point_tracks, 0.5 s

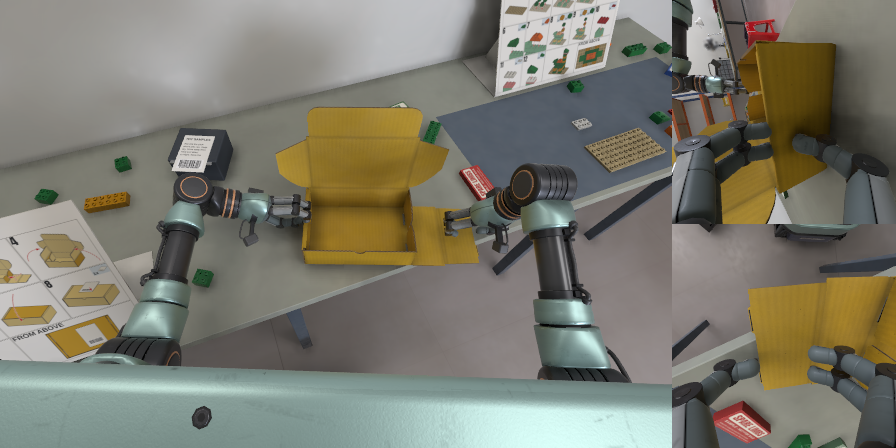R 292 15 750, -17 33 93, -99 -7 -15, 46, tips 0 -32 130, 12 31 130, -12 31 131. L -64 -13 729, 91 17 39, -42 33 85, 18, tips 0 17 129, 12 -19 130, -12 -17 131. Base. Head 2 60. Camera 683, 0 -50 -86
0: (496.8, 210.4, 0.638)
1: (477.3, 230.6, 0.755)
2: (450.3, 228.7, 0.745)
3: (0.000, -0.032, 0.130)
4: (0.012, 0.031, 0.130)
5: (-0.012, 0.031, 0.131)
10: (251.2, 206.9, 0.682)
11: (303.0, 220.1, 0.745)
12: (309.1, 214.2, 0.713)
13: (0.000, 0.017, 0.129)
14: (0.012, -0.019, 0.130)
15: (-0.012, -0.017, 0.131)
base: (0.000, 0.000, 0.000)
head: (0.034, 1.047)

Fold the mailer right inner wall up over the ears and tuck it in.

0: (495.3, 209.2, 0.642)
1: (476.1, 229.7, 0.759)
2: (449.3, 227.7, 0.749)
10: (253.1, 213.0, 0.697)
11: (304.2, 225.2, 0.756)
12: (308.1, 221.7, 0.737)
13: (0.000, 0.016, 0.129)
14: (0.012, 0.007, 0.121)
15: (-0.012, -0.002, 0.124)
